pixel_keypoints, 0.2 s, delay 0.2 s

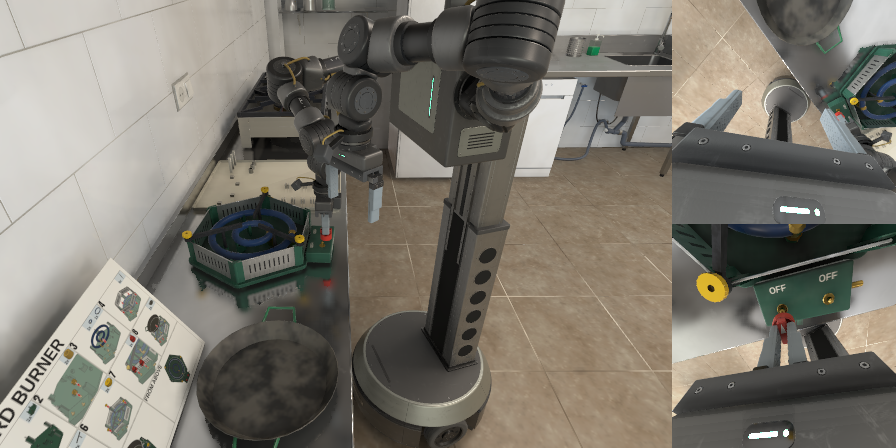R -29 13 1220, 1 84 55, 8 -54 84, 11. L 32 -41 807, 1 84 55, -62 -42 66, 110. Base. Camera 790, -1 -84 -54

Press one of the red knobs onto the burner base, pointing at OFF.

R483457506485513510486507502 L516381500 B500500500
